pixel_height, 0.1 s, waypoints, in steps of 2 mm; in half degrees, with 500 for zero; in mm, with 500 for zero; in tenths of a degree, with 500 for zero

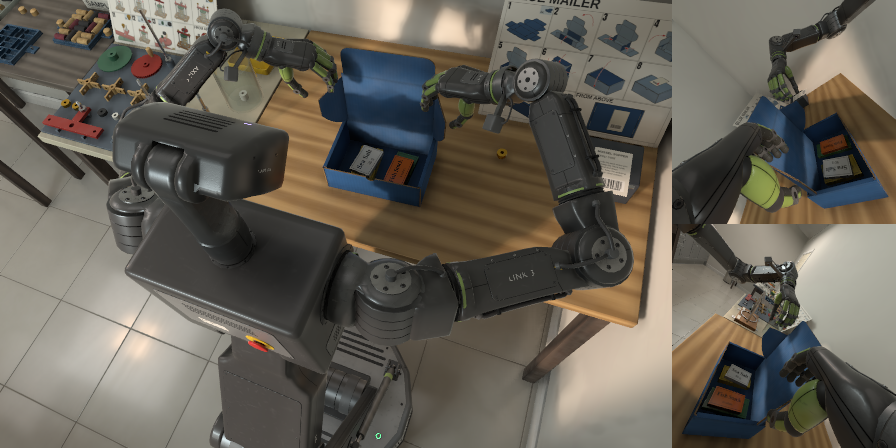R 110 748 653, -28 94 18, -76 -33 57, 50, tips 15 15 124, 21 79 125, 4 79 125, -13 79 121, -27 82 109. L -147 747 755, 30 95 -2, -95 30 10, 50, tips 15 -14 125, 21 -79 126, 4 -79 125, -12 -80 122, -27 -82 109. Base. Camera 1866, -12 87 48, 99 14 0

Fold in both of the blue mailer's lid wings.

R443111562486520521501t500500500i500500500m500500500r500500500l500500500 L313083562477481493499t500500500i500500500m500500500r500500500l500500500 B500500500
